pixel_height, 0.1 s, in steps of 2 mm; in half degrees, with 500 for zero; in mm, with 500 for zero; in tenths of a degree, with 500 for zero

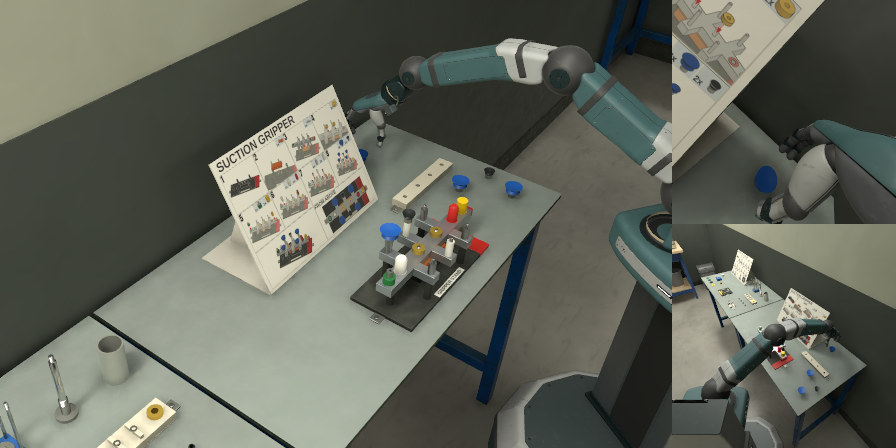R 120 991 1611, 0 100 0, -82 1 58, 69, tips 15 4 124, 24 89 125, 6 89 125. Base. Camera 1906, 3 62 78, 100 -5 0

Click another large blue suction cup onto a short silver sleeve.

R360136452501501501501t500499500i500500500m500500500 B500500500
